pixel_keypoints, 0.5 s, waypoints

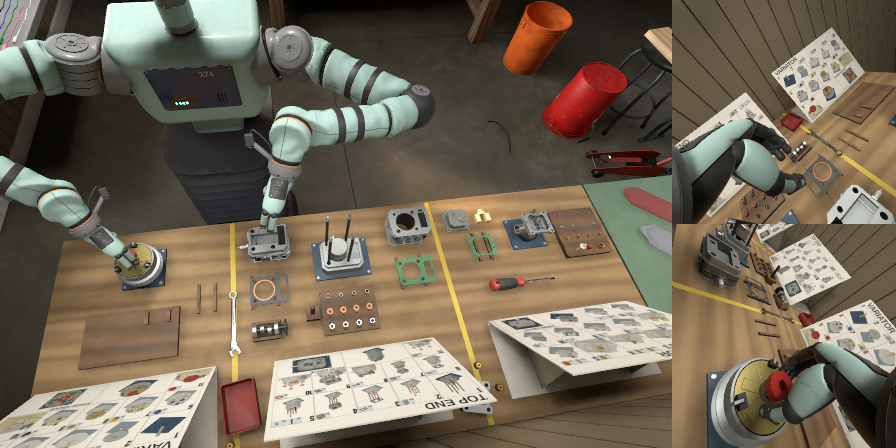R -531 82 897, -6 44 90, 72 64 -26, 42, tips 13 12 105, 17 67 105, 3 66 105. L -151 -17 767, -30 41 86, 3 -90 44, 30, tips 13 -18 105, 18 -61 105, 4 -60 105. Base. Camera 965, 5 -44 -89

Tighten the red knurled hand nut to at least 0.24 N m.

R267518497278552481307541513t500500500i500501500m500501500 L440447500433471502429505498t500500500i500500500m500499500 B500500500
